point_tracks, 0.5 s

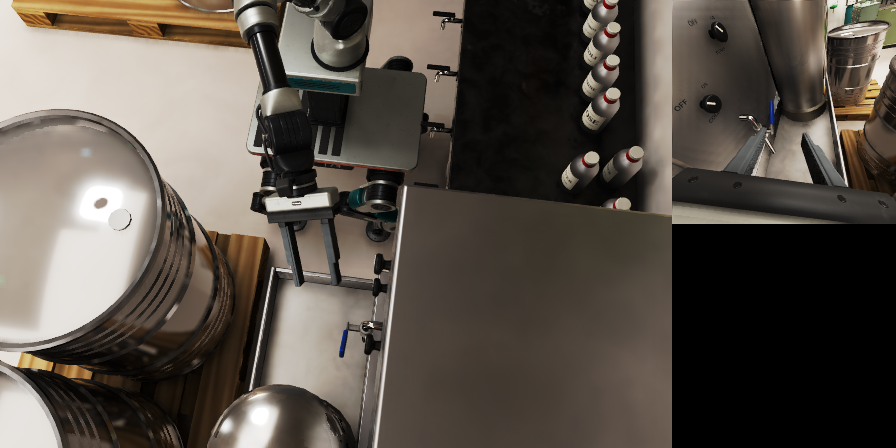R -35 101 1136, 17 95 25, -93 7 37, 64. Camera 2332, -4 -33 -94
0: (304.2, 215.5, 1.105)
1: (337.2, 276.1, 1.120)
2: (295.9, 277.9, 1.151)

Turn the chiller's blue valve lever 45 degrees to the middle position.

done
